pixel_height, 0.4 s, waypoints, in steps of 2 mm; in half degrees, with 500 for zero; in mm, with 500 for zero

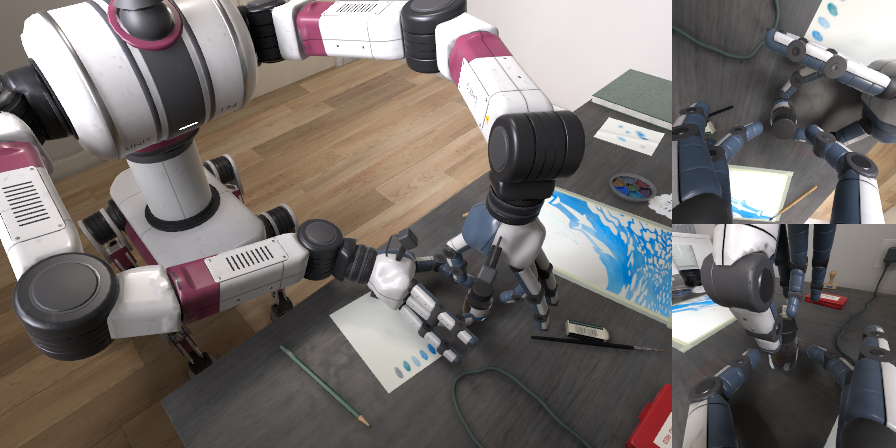R 174 525 363, 94 23 -24, -23 -9 -97, 55, tips 0 -37 145, 23 91 139, 0 35 146, -23 92 138. L 194 485 359, 0 100 0, -84 0 55, 48, tips 0 34 145, 23 -86 141, 0 -32 147, -23 -87 141. Camera 1296, -3 70 71, 100 4 0

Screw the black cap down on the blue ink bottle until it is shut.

R433285393502500509524t500488500i500509493m500512501r500510492 L481253429478500484518t500509500i500484489m500491500r500486489
